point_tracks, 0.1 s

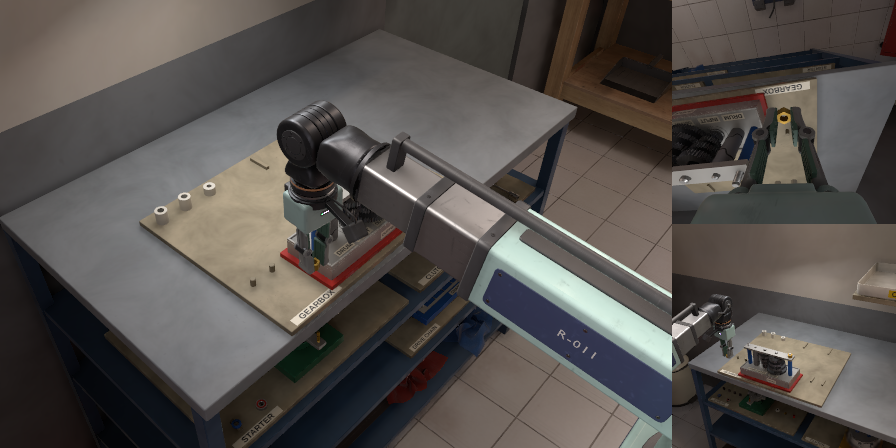R -34 53 1010, -1 75 66, -74 44 -51, 16. Base. Camera 826, 1 -75 -66
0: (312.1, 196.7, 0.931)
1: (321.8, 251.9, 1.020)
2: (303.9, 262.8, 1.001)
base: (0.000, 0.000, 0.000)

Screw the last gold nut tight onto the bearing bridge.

0: (311.9, 176.9, 0.925)
1: (316.2, 233.4, 1.015)
2: (309.6, 245.2, 0.995)
